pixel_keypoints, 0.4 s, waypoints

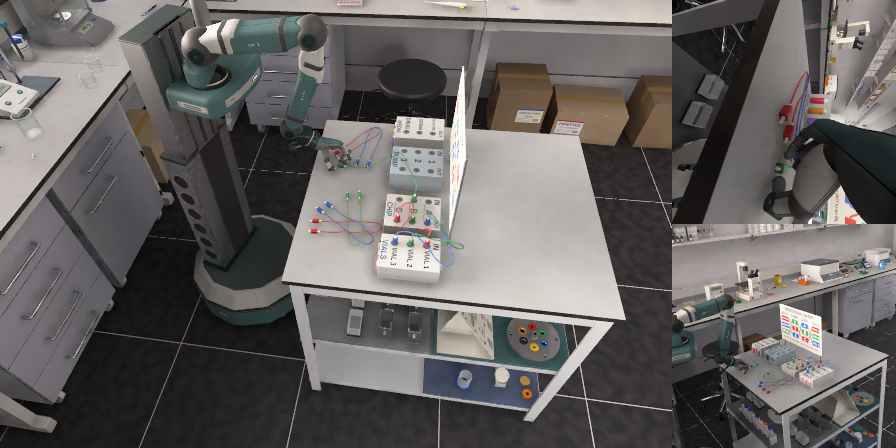R 26 -205 1712, 47 87 15, 79 -49 37, 17, tips 17 25 106, 17 69 108, 6 43 74. Base. Camera 1173, -5 -65 -76

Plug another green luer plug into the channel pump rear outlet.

R491370499503417501509412499t501504500i500494500m500500500 B500500500
